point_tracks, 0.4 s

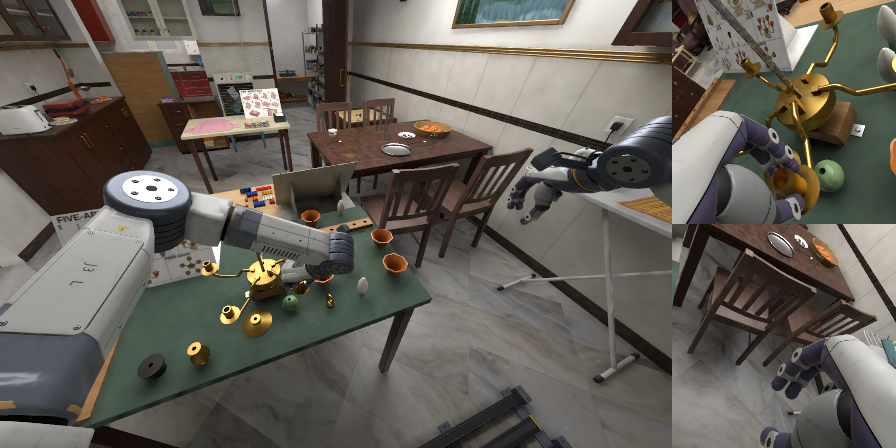R 417 -28 505, 2 71 70, 17 -70 70, 34, tips 14 23 124, 24 71 126, 6 72 125, -10 40 66, -21 39 60. L -100 168 633, -6 74 67, 94 27 -22, 16, tips 15 -31 124, 24 -63 125, 6 -62 125, -10 -43 56, -22 -42 51. Base. Head 0 40. Camera 1478, 0 -77 -64
0: (556.0, 162.6, 0.421)
1: (525.0, 218.6, 0.486)
2: (515.2, 202.9, 0.524)
3: (0.014, 0.023, 0.124)
4: (0.024, 0.071, 0.126)
5: (0.006, 0.072, 0.125)
6: (-0.010, 0.040, 0.066)
7: (-0.021, 0.039, 0.060)
10: (297.1, 255.3, 0.553)
11: (305.3, 284.7, 0.629)
12: (293.7, 280.5, 0.637)
13: (0.015, -0.031, 0.124)
14: (0.024, -0.063, 0.125)
15: (0.006, -0.062, 0.125)
16: (-0.010, -0.043, 0.056)
17: (-0.022, -0.042, 0.051)
base: (0.000, 0.000, 0.000)
head: (-0.002, 0.693)

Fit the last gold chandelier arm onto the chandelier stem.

0: (556.1, 162.6, 0.421)
1: (525.1, 218.7, 0.486)
2: (515.3, 202.9, 0.524)
3: (0.015, 0.023, 0.124)
4: (0.024, 0.072, 0.126)
6: (-0.010, 0.041, 0.065)
10: (296.8, 256.5, 0.554)
11: (303.0, 284.8, 0.632)
12: (296.2, 282.3, 0.637)
13: (0.015, -0.043, 0.121)
14: (0.023, -0.055, 0.123)
15: (0.006, -0.053, 0.121)
16: (-0.011, -0.044, 0.055)
17: (-0.021, -0.041, 0.051)
